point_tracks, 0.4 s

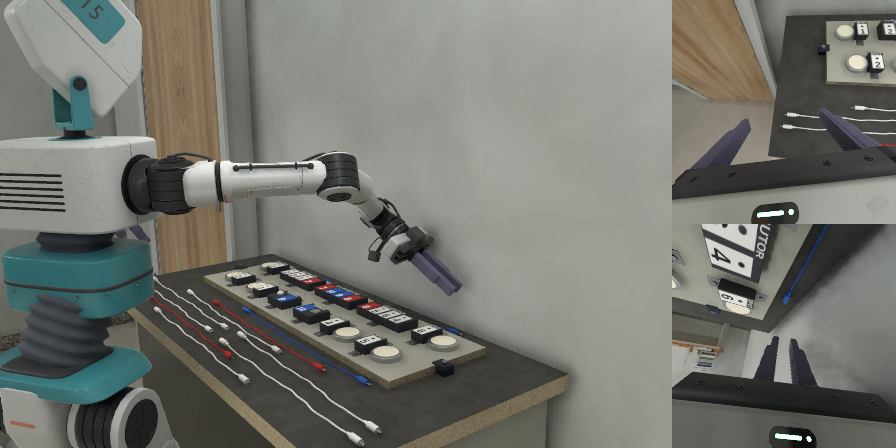R 262 142 1427, 65 65 -38, 63 -18 76, 20. L -599 39 1868, 42 70 58, 73 12 -67, 128. Base. Camera 554, -3 -98 -21
0: (414.0, 250.4, 1.473)
1: (447.0, 288.2, 1.412)
2: (455.7, 283.6, 1.442)
10: (106.4, 206.9, 1.799)
11: (145.0, 239.5, 1.819)
12: (119.2, 232.9, 1.918)
base: (0.000, 0.000, 0.000)

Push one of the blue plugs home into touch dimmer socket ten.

0: (415.8, 274.2, 1.489)
1: (447.1, 313.1, 1.424)
2: (456.6, 308.2, 1.453)
10: (106.5, 206.9, 1.800)
11: (145.1, 239.6, 1.819)
12: (119.3, 232.9, 1.918)
